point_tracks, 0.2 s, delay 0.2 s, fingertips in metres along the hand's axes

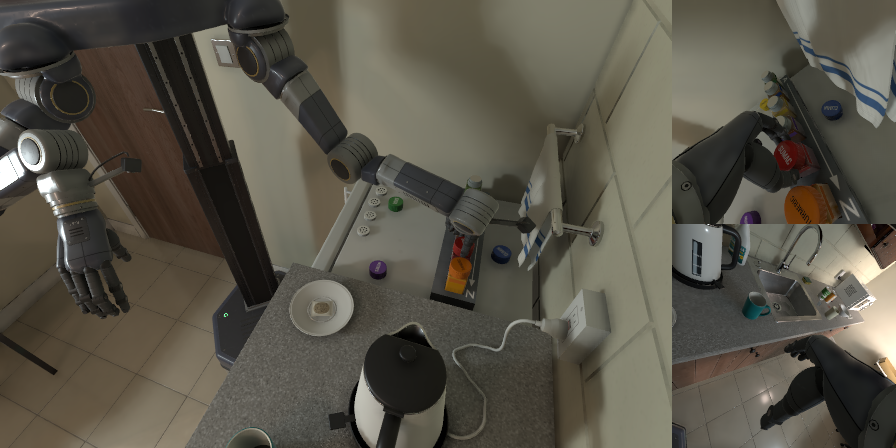R -379 100 628, 7 70 71, 32 66 -68, 96, tips 15 -12 123, 21 106 124, 4 106 125, -13 107 122, -28 104 102. L 317 48 868, 7 71 71, -30 69 -66, 42, tips 15 -16 124, 24 -73 125, 7 -74 125, -10 -41 66, -21 -39 59. Base. Camera 791, -7 -70 -71
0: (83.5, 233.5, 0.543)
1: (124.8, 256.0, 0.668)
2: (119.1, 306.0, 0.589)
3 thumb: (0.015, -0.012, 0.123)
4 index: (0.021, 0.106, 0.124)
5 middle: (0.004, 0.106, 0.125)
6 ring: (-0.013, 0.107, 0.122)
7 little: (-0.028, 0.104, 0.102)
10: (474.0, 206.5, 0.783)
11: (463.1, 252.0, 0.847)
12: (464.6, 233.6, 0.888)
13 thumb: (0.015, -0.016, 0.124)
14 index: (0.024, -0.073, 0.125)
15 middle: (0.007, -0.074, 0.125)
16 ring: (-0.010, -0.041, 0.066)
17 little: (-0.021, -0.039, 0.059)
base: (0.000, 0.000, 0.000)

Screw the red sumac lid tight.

0: (83.3, 234.3, 0.543)
1: (124.7, 256.6, 0.667)
2: (118.9, 306.8, 0.588)
10: (474.4, 207.2, 0.783)
11: (462.0, 249.5, 0.855)
12: (466.3, 236.9, 0.882)
13 thumb: (0.016, -0.036, 0.121)
14 index: (0.023, -0.064, 0.123)
15 middle: (0.006, -0.065, 0.122)
16 ring: (-0.010, -0.041, 0.061)
17 little: (-0.020, -0.039, 0.056)
